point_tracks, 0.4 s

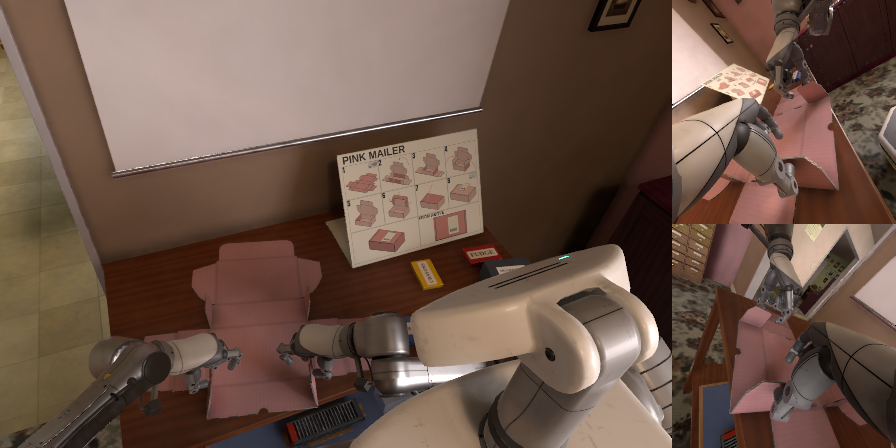R -70 297 1022, -27 66 70, -91 -42 4, 27, tips 15 21 122, 17 81 123, 6 47 80, -10 44 71. L -235 307 998, 12 63 77, -80 52 -29, 27, tips 15 -21 122, 17 -80 124, 6 -47 80, -11 -43 71. Base. Camera 1745, 6 -73 -68
0: (315.4, 338.6, 0.938)
1: (311.5, 372.1, 1.021)
2: (290.8, 362.4, 1.023)
3: (0.015, 0.021, 0.122)
4: (0.017, 0.081, 0.123)
5: (0.006, 0.047, 0.080)
6: (-0.010, 0.044, 0.071)
10: (198.1, 349.7, 0.906)
11: (207.8, 382.4, 0.992)
12: (228.2, 368.3, 1.005)
13: (0.015, -0.021, 0.122)
14: (0.017, -0.080, 0.124)
15: (0.006, -0.047, 0.080)
16: (-0.011, -0.043, 0.071)
base: (0.000, 0.000, 0.000)

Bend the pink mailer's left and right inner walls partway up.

0: (354.0, 313.8, 0.968)
1: (351.6, 349.5, 1.050)
2: (330.4, 342.8, 1.051)
4: (0.016, 0.081, 0.123)
10: (152.7, 332.0, 0.911)
11: (162.0, 368.2, 0.993)
12: (184.4, 356.8, 1.006)
14: (0.016, -0.080, 0.124)
